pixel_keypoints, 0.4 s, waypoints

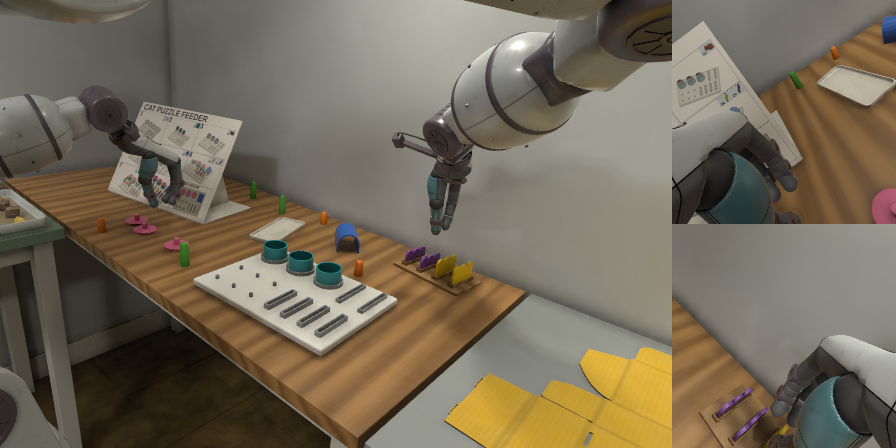R 222 -2 1008, -8 93 36, 44 -30 85, 18, tips 21 39 153, 34 77 155, 9 78 154. L -432 -63 1155, -8 93 36, -57 25 -78, 22, tips 22 -37 153, 34 -79 155, 9 -79 155. Base. Camera 473, 8 -93 -35

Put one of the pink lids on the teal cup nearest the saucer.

R610417500599500503603494497t500500500i500500500m500500500 L296397540295468541306464536t500500499i500500500m500500500 B500500500
